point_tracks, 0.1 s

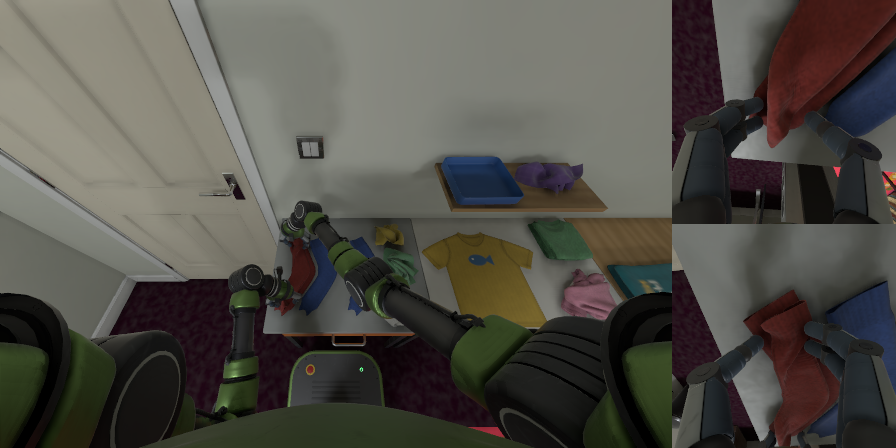R -166 87 956, 0 57 82, 100 0 0, 45, tips 0 -32 145, 12 30 146, -12 30 147. L -183 283 818, 0 57 82, 100 -4 3, 45, tips 0 32 145, 12 -31 146, -12 -31 146. Base. Head 0 55. Camera 1657, 0 -57 -82
0: (291.6, 227.7, 0.857)
1: (288.4, 243.4, 0.956)
2: (303.6, 243.4, 0.956)
3: (0.000, -0.032, 0.145)
4: (0.012, 0.030, 0.146)
5: (-0.012, 0.030, 0.147)
10: (278.1, 289.6, 0.720)
11: (293.9, 300.0, 0.819)
12: (276.0, 300.8, 0.817)
13: (0.000, 0.032, 0.145)
14: (0.012, -0.031, 0.146)
15: (-0.012, -0.031, 0.146)
base: (0.000, 0.000, 0.000)
head: (-0.001, 0.959)

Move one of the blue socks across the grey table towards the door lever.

0: (291.8, 226.4, 0.850)
1: (288.8, 242.3, 0.948)
2: (303.6, 242.3, 0.948)
3: (0.000, -0.030, 0.145)
4: (0.012, 0.029, 0.146)
5: (-0.012, 0.028, 0.147)
10: (278.0, 288.8, 0.714)
11: (293.6, 299.4, 0.813)
12: (276.2, 300.2, 0.811)
13: (0.000, 0.030, 0.145)
14: (0.012, -0.029, 0.146)
15: (-0.012, -0.029, 0.146)
